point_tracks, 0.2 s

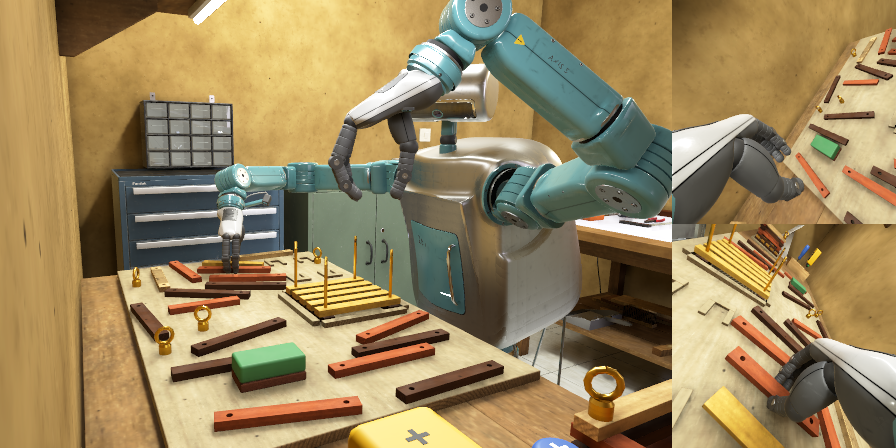R -241 99 1166, -1 98 17, 4 17 -98, 17, tips 15 29 124, 21 62 125, 4 62 125. L 47 -43 593, -1 98 17, 99 -1 13, 36, tips 15 -21 124, 21 -72 125, 4 -72 125. Base. Camera 338, 1 -98 -18
0: (231.9, 214.9, 1.145)
1: (234.4, 263.1, 1.184)
2: (231.8, 267.2, 1.147)
3: (0.015, 0.029, 0.124)
4: (0.021, 0.062, 0.125)
5: (0.004, 0.062, 0.125)
10: (377.3, 83.8, 0.572)
11: (397.2, 187.1, 0.597)
12: (351.3, 187.0, 0.590)
13: (0.015, -0.021, 0.124)
14: (0.021, -0.072, 0.125)
15: (0.004, -0.072, 0.125)
base: (0.000, 0.000, 0.000)

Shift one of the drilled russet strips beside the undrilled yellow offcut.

0: (231.8, 215.6, 1.145)
1: (234.3, 263.6, 1.186)
2: (231.4, 268.1, 1.146)
3: (0.015, 0.027, 0.124)
4: (0.021, 0.064, 0.125)
5: (0.004, 0.064, 0.125)
10: (377.2, 84.3, 0.572)
11: (397.0, 187.5, 0.597)
12: (351.5, 187.5, 0.590)
